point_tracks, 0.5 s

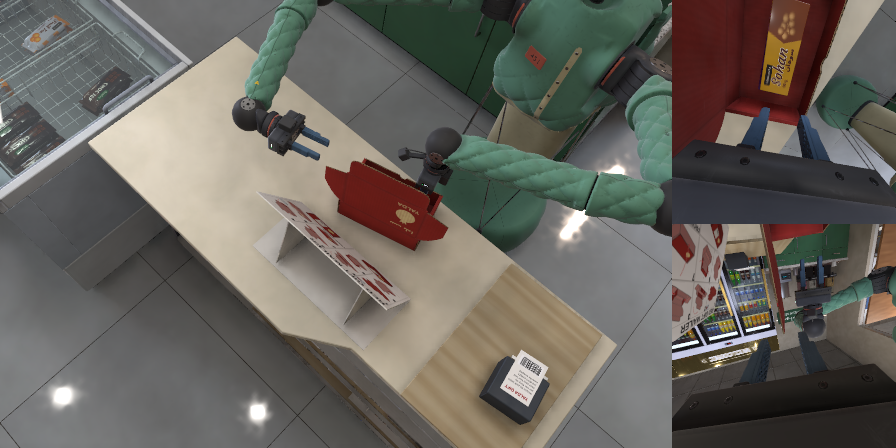R -40 -189 1455, 88 45 -16, 47 -75 47, 40. L 241 -95 1550, -6 43 90, 47 -78 40, 40. Base. Camera 1499, 5 -43 -90
0: (277.8, 127.5, 1.475)
1: (313.2, 155.9, 1.441)
2: (324.6, 139.6, 1.469)
10: (434.7, 164.4, 1.441)
11: (429.5, 179.2, 1.562)
12: (420.2, 196.2, 1.537)
base: (0.000, 0.000, 0.000)

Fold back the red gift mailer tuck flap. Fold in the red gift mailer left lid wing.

0: (277.5, 127.2, 1.475)
1: (312.8, 155.6, 1.441)
2: (324.3, 139.4, 1.470)
10: (485.0, 171.0, 1.349)
11: (468.6, 182.2, 1.471)
12: (459.5, 200.5, 1.447)
